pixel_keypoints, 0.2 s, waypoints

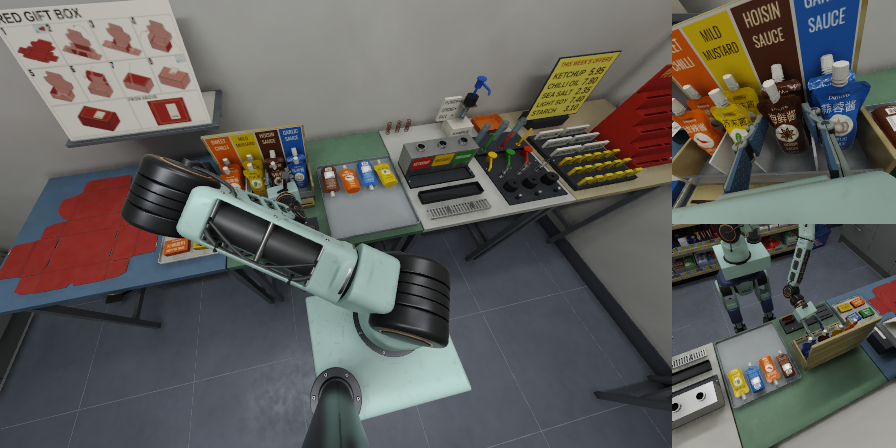R -220 -183 846, -33 -61 72, 94 -31 17, 60. Base. Camera 757, 0 -50 -87

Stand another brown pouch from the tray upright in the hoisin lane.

R446451495431432496451423496 B500500500
